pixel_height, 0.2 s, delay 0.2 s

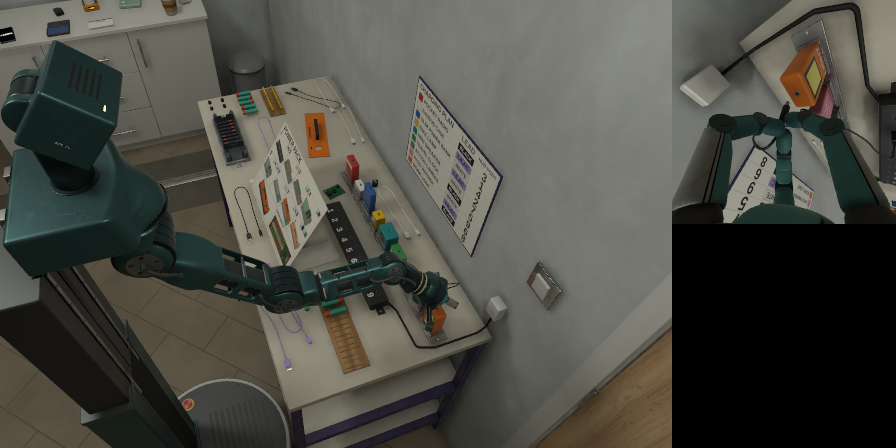R 296 1139 690, 43 84 33, -77 15 62, 0, tips 0 -8 136, 9 5 151, -7 4 137. Base. Camera 1298, 1 77 64, 100 -1 0

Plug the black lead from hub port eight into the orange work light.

R439296160500500500499t500509494i495498498m511493490 B500500500
